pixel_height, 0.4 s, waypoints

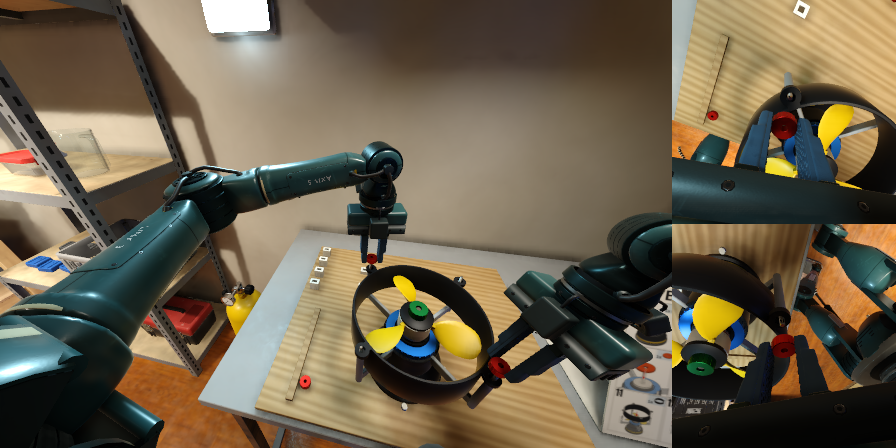R 237 328 158, -37 93 -5, 18 2 -98, 22. L 79 327 379, 1 100 -2, 100 -1 1, 24. Base. Camera 583, 0 54 84, 100 0 0

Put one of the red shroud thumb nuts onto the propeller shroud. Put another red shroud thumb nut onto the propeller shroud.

R498365249500500501490 L372259244500495500491
